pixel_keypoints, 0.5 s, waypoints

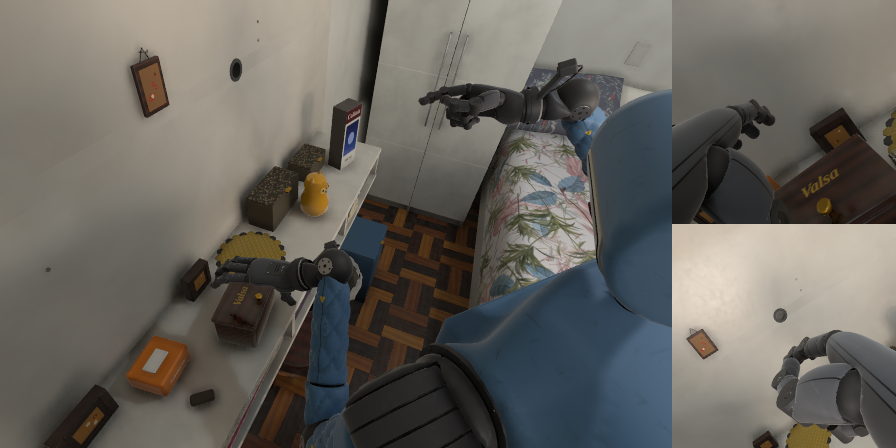R 203 -187 673, -83 55 -11, -50 -64 58, 0, tips 35 77 95, 30 110 121, 6 40 65, -13 38 59. L -176 145 812, -43 62 66, 89 43 17, 96, tips 17 35 107, 32 -129 107, 6 -130 108, -20 -129 105. Camera 823, 9 -73 -68

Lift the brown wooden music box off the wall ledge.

R660296500613350500606342500t501500501i500500500m500500501r500500500 L429553566436609559390580561t500489508i500508506m500507504r501506505
